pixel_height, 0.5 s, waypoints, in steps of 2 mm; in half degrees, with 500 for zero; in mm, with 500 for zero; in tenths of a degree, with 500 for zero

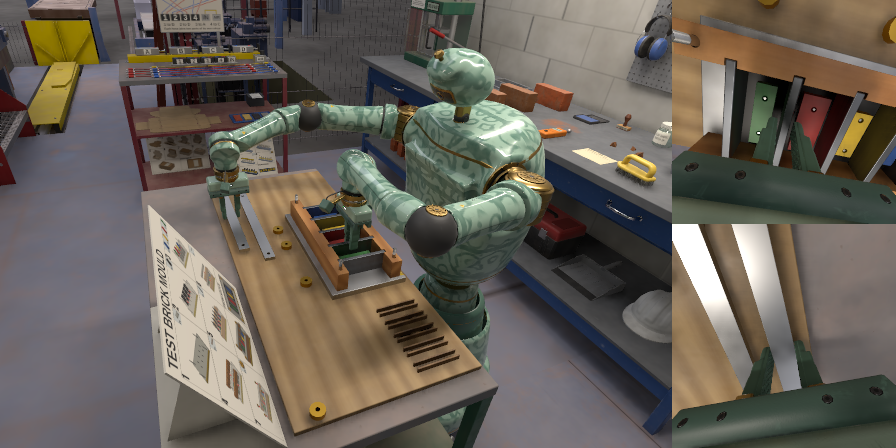R -278 674 1077, 0 100 1, -92 1 -39, 28. L 71 629 893, 1 100 -1, -39 1 92, 19. Base. Camera 1564, 3 54 84, 100 -5 0

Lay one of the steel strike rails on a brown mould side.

R248199480500500500490 L348240495500478500528 B500500500
